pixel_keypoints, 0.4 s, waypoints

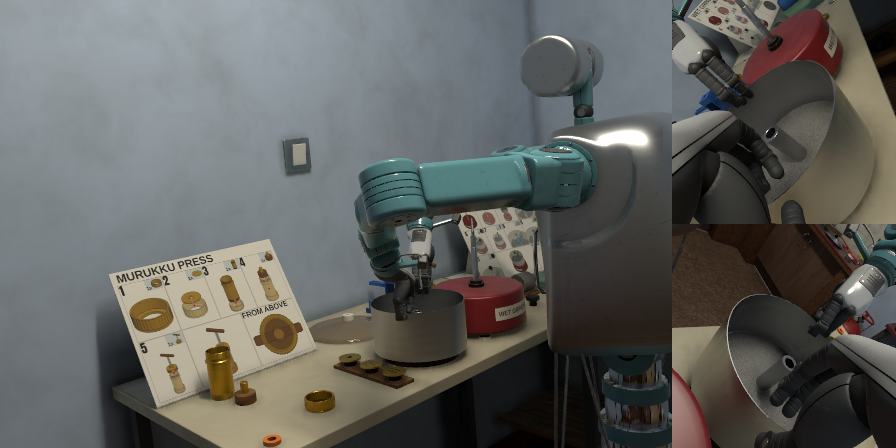R 214 149 1633, 10 99 13, -33 16 -93, 26, tips 15 27 124, 21 67 125, 4 67 125. L 148 201 1447, 10 99 14, -32 16 -93, 14, tips 17 -26 106, 17 -67 107, 6 -44 74. Base. Camera 528, -10 -99 -14

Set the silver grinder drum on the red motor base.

R585531502t500500500i500500500m500500500 L565572502567659500571650504t500500500i500500500m500500500
